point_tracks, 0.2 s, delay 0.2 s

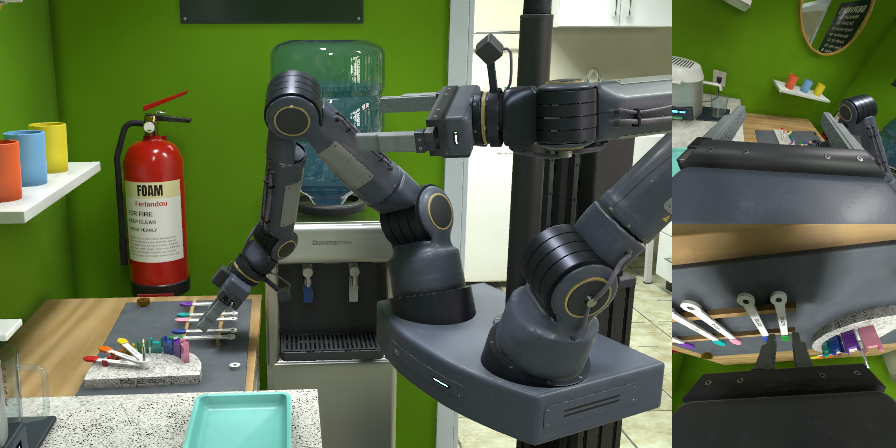R -261 195 1516, -64 76 14, 8 24 -97, 22. L 54 -127 949, -94 -1 33, 29 -50 82, 110. Base. Camera 600, 0 -97 -24
0: (241.9, 275.9, 1.499)
1: (205.4, 317.1, 1.536)
2: (203.5, 324.7, 1.495)
10: (474.2, 117.5, 0.909)
11: (390.1, 102.2, 1.003)
12: (364.2, 142.6, 0.896)
base: (0.000, 0.000, 0.000)

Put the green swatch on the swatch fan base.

0: (242.2, 285.8, 1.504)
1: (205.8, 326.9, 1.540)
2: (204.0, 334.6, 1.500)
10: (473.9, 117.6, 0.909)
11: (389.8, 102.3, 1.003)
12: (363.9, 142.7, 0.896)
